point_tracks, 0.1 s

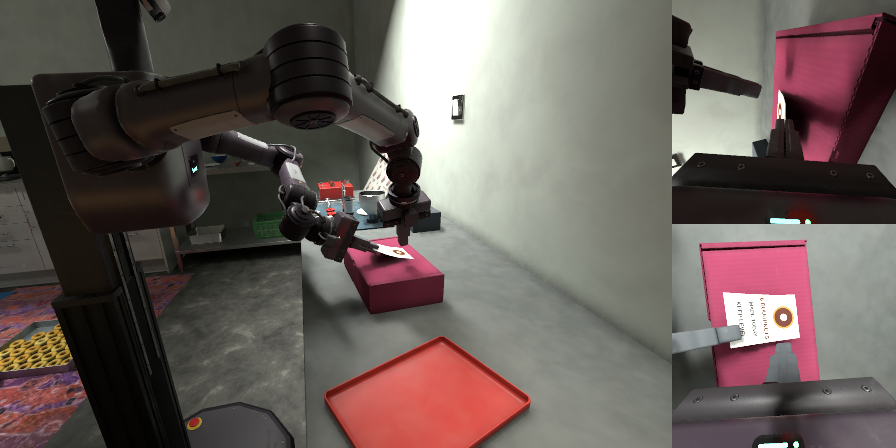R 164 39 783, 12 76 64, 97 -23 10, 0. L 92 60 810, 88 30 38, -39 90 20, 0. Base. Camera 431, -6 -95 -31
0: (402.7, 199.3, 0.707)
1: (398.0, 239.9, 0.782)
2: (405.7, 237.9, 0.784)
10: (329.7, 232.9, 0.765)
11: (369.8, 250.0, 0.812)
12: (373.1, 243.0, 0.808)
base: (0.000, 0.000, 0.000)

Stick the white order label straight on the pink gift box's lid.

0: (402.7, 199.4, 0.706)
1: (398.1, 240.0, 0.782)
2: (405.8, 238.0, 0.784)
10: (328.8, 237.1, 0.767)
11: (368.4, 254.7, 0.815)
12: (371.8, 247.9, 0.811)
